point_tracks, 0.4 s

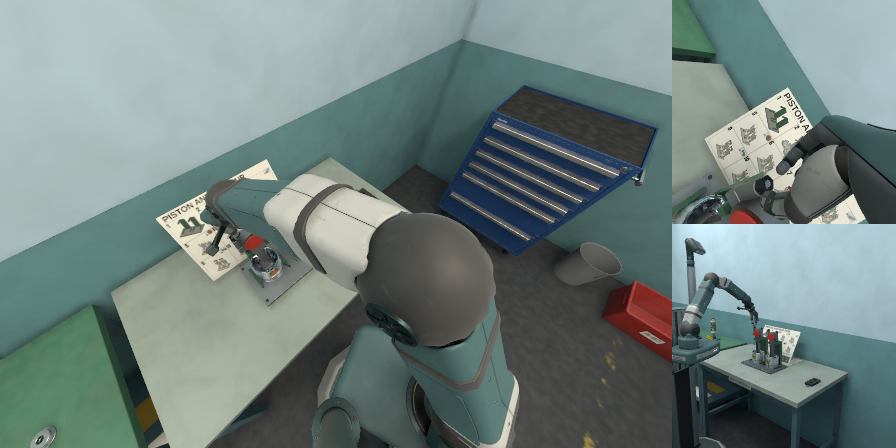R -289 24 613, 6 48 87, -88 -39 27, 13, tips 16 26 124, 16 65 125, 6 44 74. Base. Head 26 55. Camera 842, 0 -57 -82
0: (204.5, 208.0, 0.508)
1: (233.8, 234.2, 0.608)
2: (224.8, 229.3, 0.617)
3: (0.016, 0.026, 0.124)
4: (0.016, 0.065, 0.125)
5: (0.006, 0.044, 0.074)
base: (0.000, 0.000, 0.000)
head: (0.460, 0.961)

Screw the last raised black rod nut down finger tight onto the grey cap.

0: (208.4, 212.2, 0.522)
1: (236.9, 237.7, 0.622)
2: (227.3, 232.3, 0.632)
3: (0.016, 0.024, 0.124)
4: (0.016, 0.068, 0.125)
5: (0.006, 0.043, 0.074)
